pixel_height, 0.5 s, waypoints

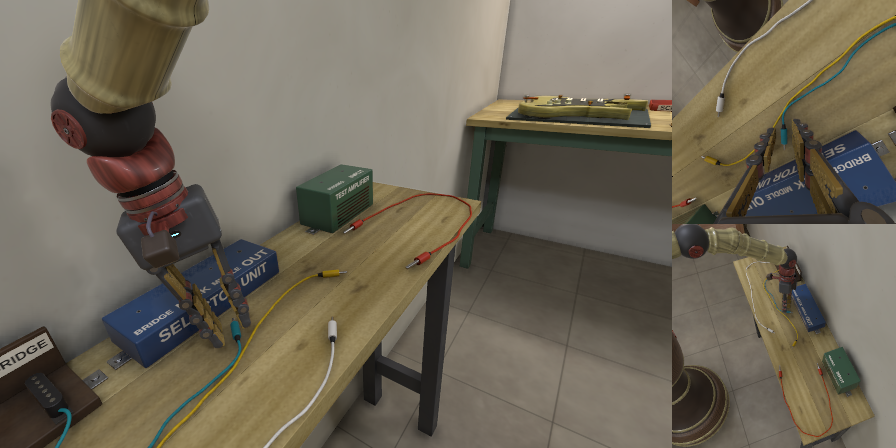R -163 321 373, 20 98 8, -91 21 -36, 26. Base. Camera 360, -3 45 89, 100 6 0

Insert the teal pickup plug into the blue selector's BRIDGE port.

R232329020500500500500
